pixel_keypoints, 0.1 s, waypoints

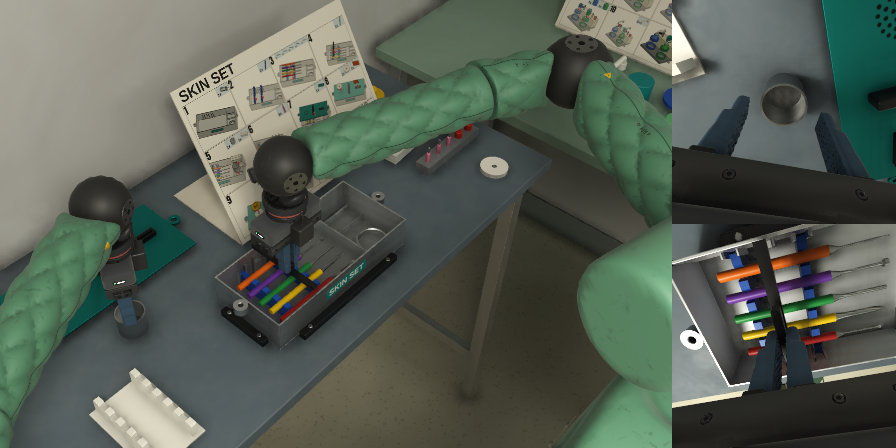R -77 61 1352, -1 70 71, 67 -53 53, 7. L -333 122 1320, -1 70 71, -31 -68 66, 66. Camera 1099, 1 -70 -71

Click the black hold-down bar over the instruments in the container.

R450476500448560501456550499 L278536500
